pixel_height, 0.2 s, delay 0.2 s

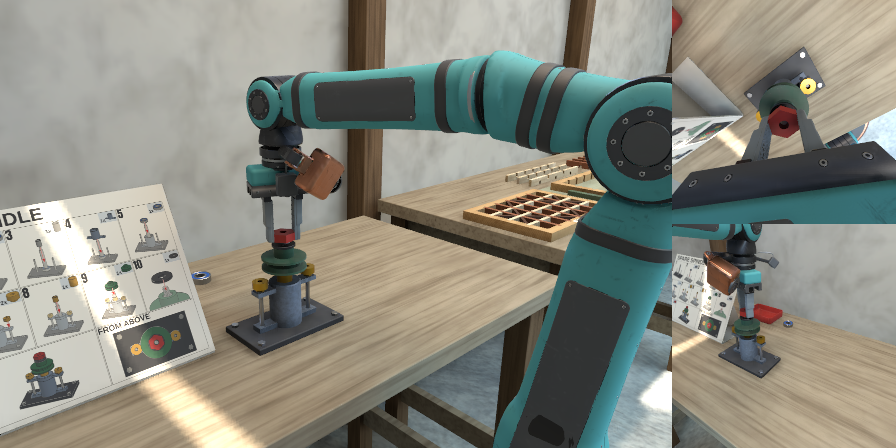R -92 308 906, 0 100 0, 94 0 33, 35. Base. Camera 489, 0 31 95, 100 0 0

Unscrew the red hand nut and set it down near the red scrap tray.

R282231183500501500517 B500500500
